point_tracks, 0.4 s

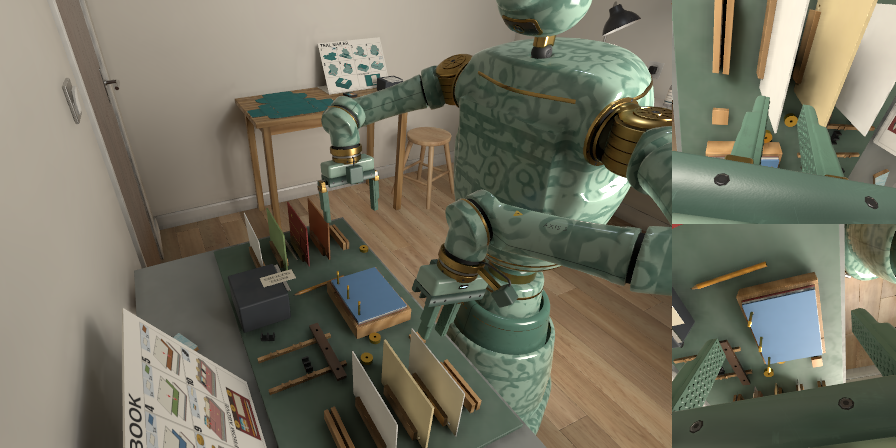R 35 -31 956, 9 91 40, 91 -24 34, 110. L 164 177 700, -19 87 45, -90 3 -44, 26. Base. Camera 699, -2 -84 -54
0: (345.9, 158.9, 0.908)
1: (324.3, 216.1, 0.934)
2: (374.9, 203.2, 0.978)
10: (455.4, 269.5, 0.646)
11: (421.4, 329.7, 0.690)
12: (443.0, 325.8, 0.711)
base: (0.000, 0.000, 0.000)

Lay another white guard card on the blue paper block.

0: (345.8, 158.9, 0.908)
1: (324.3, 216.2, 0.935)
2: (374.8, 203.2, 0.978)
10: (458.4, 304.3, 0.594)
11: (435.6, 364.3, 0.653)
12: (459.5, 354.5, 0.667)
